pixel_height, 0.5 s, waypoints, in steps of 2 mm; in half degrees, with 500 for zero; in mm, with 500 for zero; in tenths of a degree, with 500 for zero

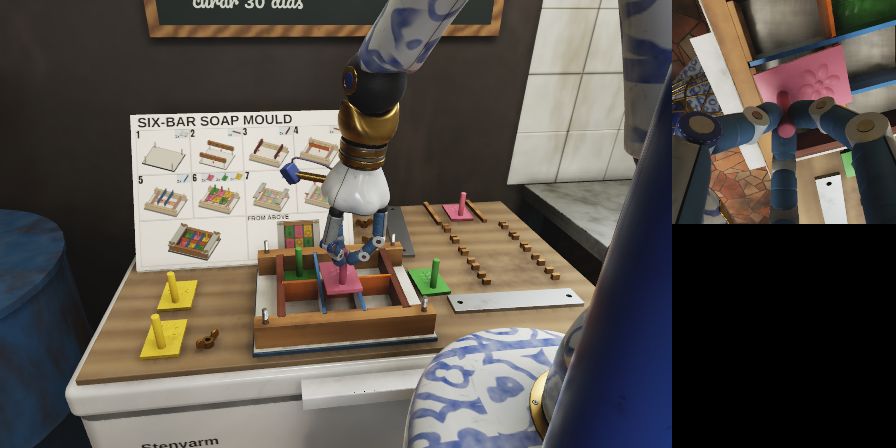R 14 337 551, -13 99 7, 61 2 79, 5, tips 0 -10 145, 10 6 145, -9 5 145. Base. Camera 1336, 0 46 89, 100 -1 0

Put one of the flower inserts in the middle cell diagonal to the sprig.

R345263491500500499502t500516490i477486483m521489486 B500500500
